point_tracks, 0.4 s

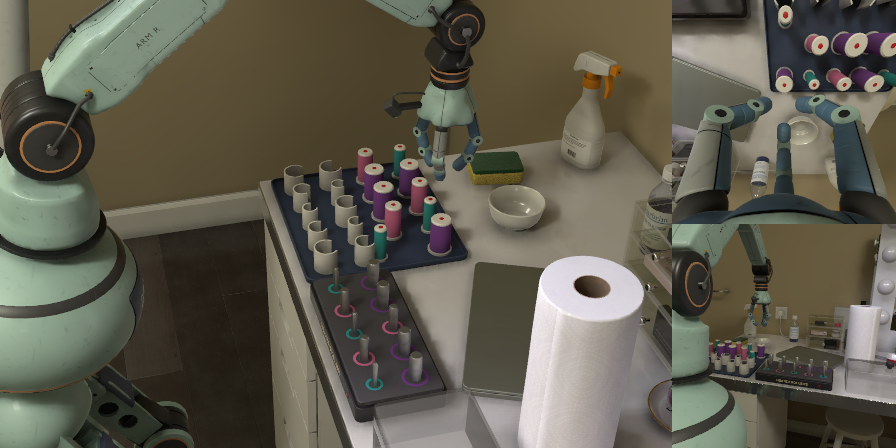R 172 -96 1717, 0 81 58, 28 -56 78, 32, tips 0 -24 147, 21 12 147, -21 12 147. Base. Camera 1101, 0 -81 -58
0: (447.1, 97.1, 1.647)
1: (439.1, 171.5, 1.697)
2: (445.5, 154.9, 1.737)
3: (0.000, -0.024, 0.147)
4: (0.021, 0.012, 0.147)
5: (-0.021, 0.012, 0.147)
base: (0.000, 0.000, 0.000)

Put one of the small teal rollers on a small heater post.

0: (440.4, 100.2, 1.648)
1: (432.8, 174.6, 1.697)
2: (439.1, 157.7, 1.738)
